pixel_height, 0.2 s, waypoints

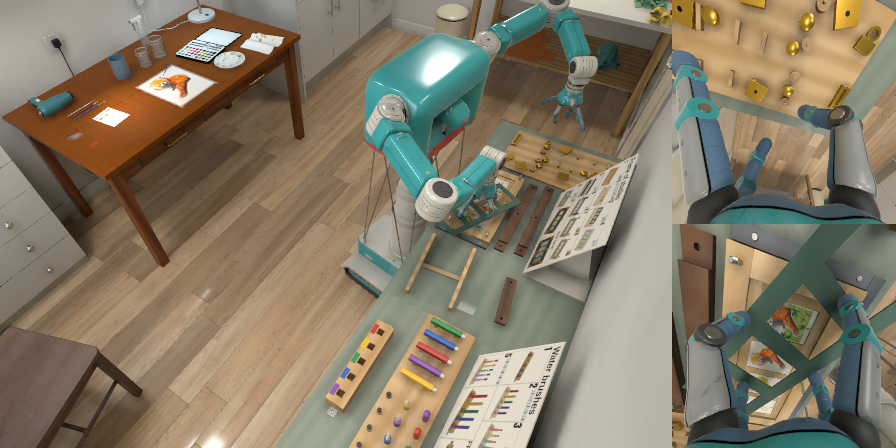R 439 1173 1048, 0 100 0, -48 0 88, 93, tips 0 -54 124, 75 0 122, 0 53 124, -75 0 122. L 805 1086 1400, 0 100 0, -87 0 -49, 45, tips 0 29 123, 96 0 109, 0 -29 123, -96 0 108. Base. Camera 1246, -3 77 64, 100 4 0

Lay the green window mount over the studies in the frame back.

R481198072500477500485t500510500i500500500m500485500r500500500 L561117160500500500501t500500500i501500499m500501500r500500500 B500500500
